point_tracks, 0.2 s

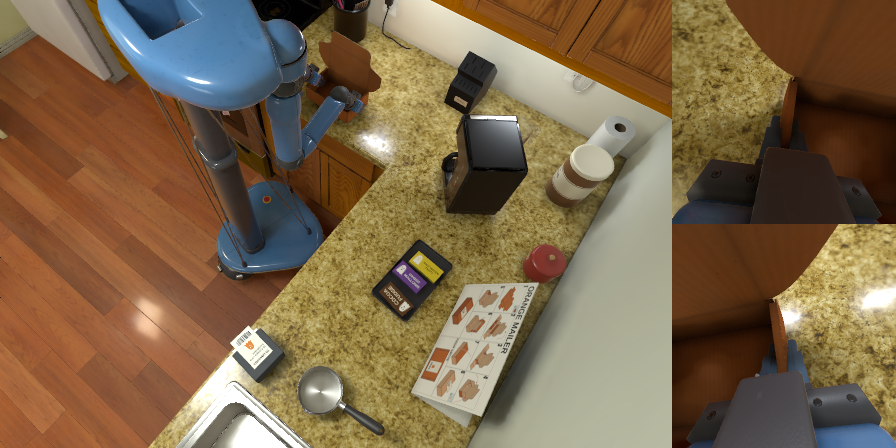R 98 -496 1828, 37 -7 93, 77 58 -26, 13. L -72 -624 1885, 37 -7 93, 78 57 -27, 13. Base. Camera 1458, 2 -44 -90
0: (348.6, 100.6, 1.717)
1: (355.1, 104.0, 1.832)
2: (361.2, 107.9, 1.824)
10: (306.6, 73.3, 1.774)
11: (321.4, 82.0, 1.881)
12: (315.6, 78.3, 1.890)
base: (0.000, 0.000, 0.000)

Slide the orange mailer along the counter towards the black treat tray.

0: (349.1, 101.0, 1.717)
1: (356.5, 105.1, 1.831)
2: (360.3, 107.5, 1.826)
10: (306.8, 73.5, 1.776)
11: (320.4, 81.3, 1.885)
12: (316.8, 79.1, 1.890)
base: (0.001, -0.002, -0.020)
